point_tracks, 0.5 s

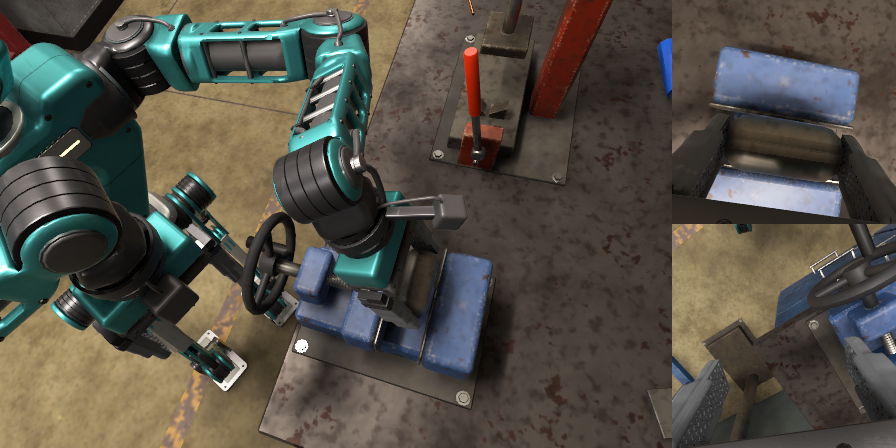R -154 88 473, 13 45 89, 63 -73 28, 94. L 93 68 519, 52 50 69, -31 87 -39, 84. Camera 680, -13 -45 -89
0: (130.8, 264.6, 0.367)
1: (151.2, 348.5, 0.457)
2: (228.2, 265.3, 0.489)
10: (366.3, 230.8, 0.436)
11: (403.3, 323.4, 0.499)
12: (424.9, 241.5, 0.540)

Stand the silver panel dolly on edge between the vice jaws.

0: (129.6, 264.2, 0.367)
1: (150.4, 348.2, 0.457)
2: (227.4, 265.0, 0.489)
10: (367.2, 247.4, 0.474)
11: (404.3, 321.9, 0.541)
12: (419.9, 262.8, 0.572)
